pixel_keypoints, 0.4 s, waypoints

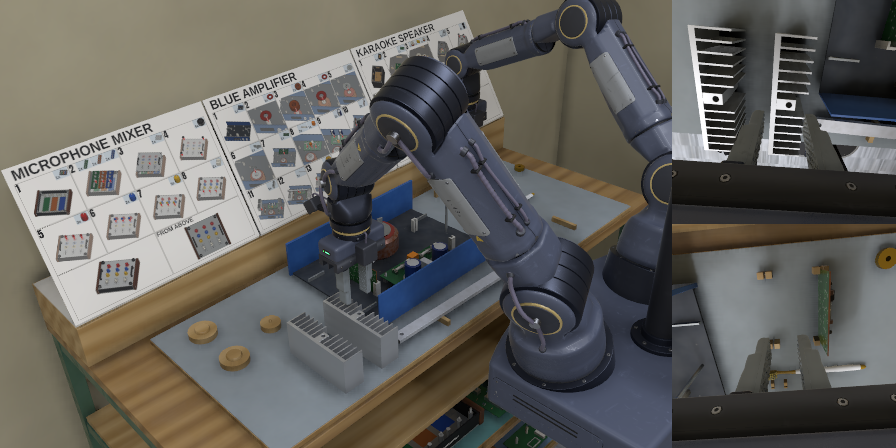R 294 -164 1700, 6 86 51, 74 -38 55, 24. L 33 116 1270, 7 86 51, 74 -38 55, 36. Base. Camera 1730, -6 -85 -51

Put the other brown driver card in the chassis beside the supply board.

R638338531630413530643403530 L514510500 B500500500
